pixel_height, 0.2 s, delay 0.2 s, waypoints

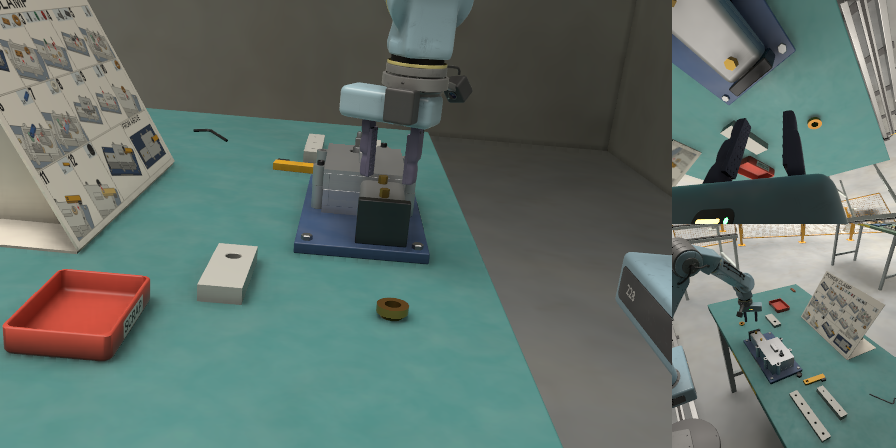R 92 201 811, 0 100 0, 89 0 -45, 39. Base. Camera 317, 3 31 95, 100 -8 0

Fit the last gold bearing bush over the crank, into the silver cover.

R406196100500420500500 B500500500
